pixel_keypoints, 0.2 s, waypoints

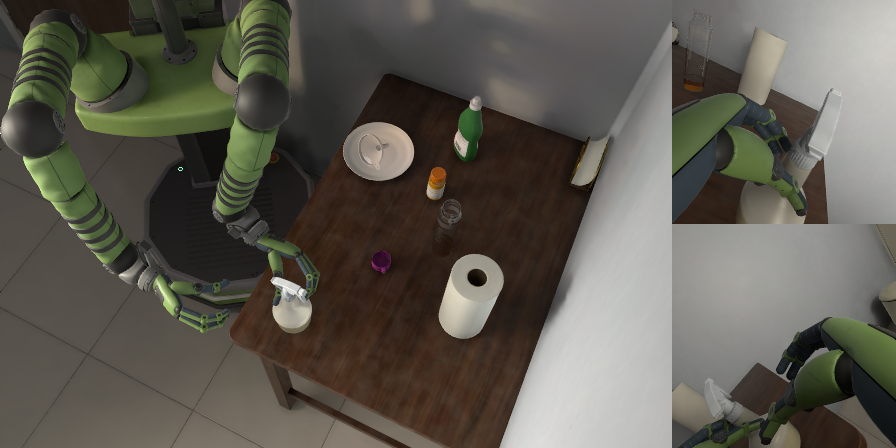R -250 164 1433, 96 4 26, 11 84 -54, 61, tips 15 3 146, 23 79 144, 6 78 144. L -106 168 1485, 16 98 9, -99 15 9, 53, tips 15 -7 146, 23 -75 144, 6 -75 144. Camera 1487, -3 -49 -87

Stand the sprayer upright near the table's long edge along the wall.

R332608500387582501388635499t500499500i500501500m500500500 L446535500437614500471607500t500500500i500500500m500500500
